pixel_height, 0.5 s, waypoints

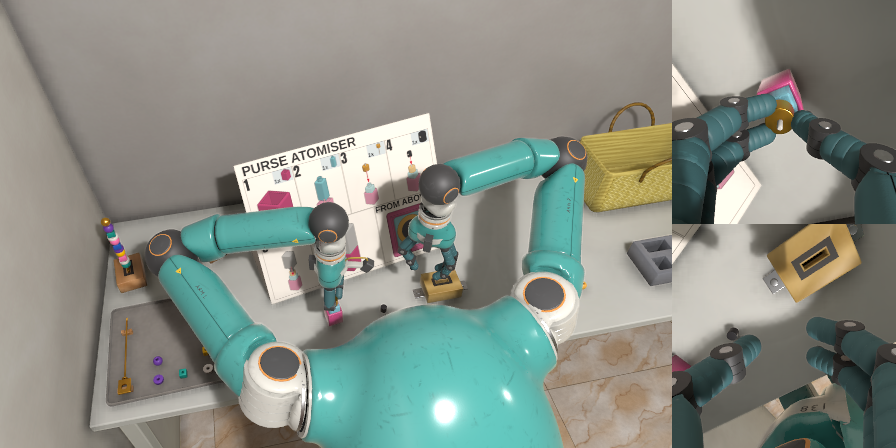R 164 904 709, 0 100 0, 95 0 -32, 31, tips 0 -25 145, 12 23 147, -12 24 147. L -31 953 668, 0 100 0, -11 0 -99, 9, tips 0 13 145, 12 -13 146, -12 -13 146. Base. Camera 1034, -2 73 68, 100 3 0

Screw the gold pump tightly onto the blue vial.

R425266130t500500500i500499500m500499500 L331299076499603499491t500482491i500515494m500514494 B500500500
